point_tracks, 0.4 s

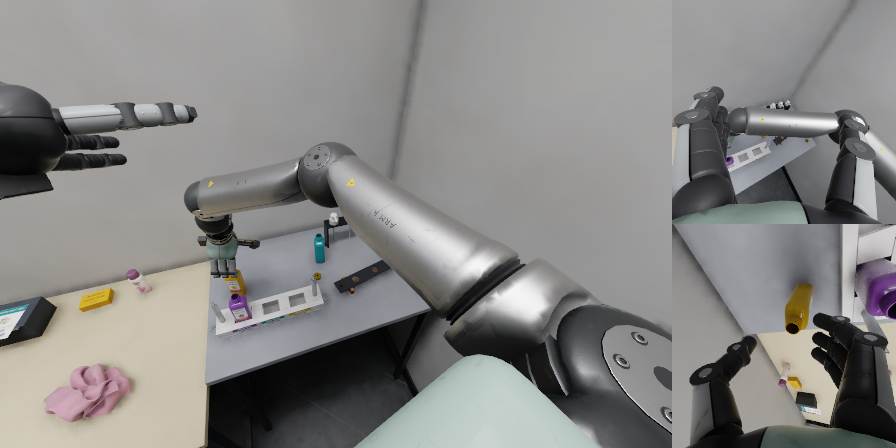R -327 109 765, -20 54 82, 8 84 -53, 65, tips 0 -42 145, 23 41 146, 0 41 146, -23 41 147. L -241 -115 306, 35 -34 88, 92 -8 -39, 126, tips 0 76 145, 23 -74 147, 0 -74 147, -23 -74 147. Base. Camera 1610, 0 -75 -66
0: (221.4, 239.9, 0.666)
1: (229.9, 246.3, 0.787)
2: (225.8, 272.1, 0.742)
3: (0.000, -0.042, 0.145)
4: (0.023, 0.041, 0.146)
5: (0.000, 0.041, 0.146)
6: (-0.023, 0.041, 0.147)
10: (-17.6, 130.1, 0.200)
11: (177.7, 113.6, 0.277)
12: (104.5, 141.6, 0.334)
13: (0.000, 0.076, 0.145)
14: (0.023, -0.074, 0.147)
15: (0.000, -0.074, 0.147)
16: (-0.023, -0.074, 0.147)
base: (0.000, 0.000, 0.000)

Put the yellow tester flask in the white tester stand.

0: (221.2, 241.9, 0.670)
1: (229.6, 248.6, 0.790)
2: (225.8, 273.0, 0.747)
3: (0.000, -0.039, 0.145)
4: (0.023, 0.037, 0.146)
5: (0.000, 0.038, 0.146)
6: (-0.023, 0.038, 0.147)
10: (-19.5, 130.5, 0.200)
11: (176.5, 113.8, 0.277)
12: (103.4, 141.7, 0.334)
